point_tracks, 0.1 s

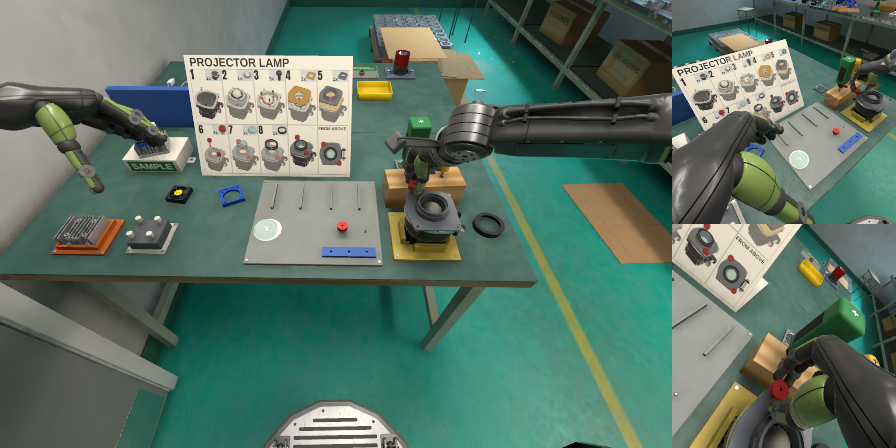R 171 -87 631, 0 63 78, -5 -78 63, 21, tips 15 29 125, 24 65 126, 6 65 126, -10 41 66, -21 39 59. L -298 -94 419, 54 67 51, -35 72 -60, 96, tips 15 12 123, 21 -106 124, 4 -106 125, -13 -107 122, -28 -104 102. Base. Head -1 51. Camera 554, 0 -63 -78
0: (427.7, 134.7, 0.538)
1: (416.1, 189.2, 0.618)
2: (412.0, 176.3, 0.644)
3: (0.015, 0.029, 0.125)
4: (0.024, 0.065, 0.126)
5: (0.006, 0.065, 0.126)
6: (-0.010, 0.041, 0.066)
7: (-0.021, 0.039, 0.059)
10: (40.1, 80.9, 0.358)
11: (93.7, 183.7, 0.384)
12: (156.5, 135.8, 0.453)
13: (0.015, 0.012, 0.123)
14: (0.021, -0.106, 0.124)
15: (0.004, -0.106, 0.125)
16: (-0.013, -0.107, 0.122)
17: (-0.028, -0.104, 0.102)
base: (0.000, 0.000, 0.000)
head: (-0.015, 0.887)

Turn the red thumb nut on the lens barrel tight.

0: (427.8, 135.3, 0.539)
1: (414.4, 186.8, 0.625)
2: (413.7, 179.5, 0.639)
3: (0.016, 0.041, 0.121)
4: (0.023, 0.057, 0.123)
5: (0.006, 0.058, 0.123)
6: (-0.010, 0.041, 0.064)
7: (-0.021, 0.039, 0.057)
10: (40.0, 80.9, 0.358)
11: (93.6, 183.7, 0.384)
12: (156.4, 135.8, 0.453)
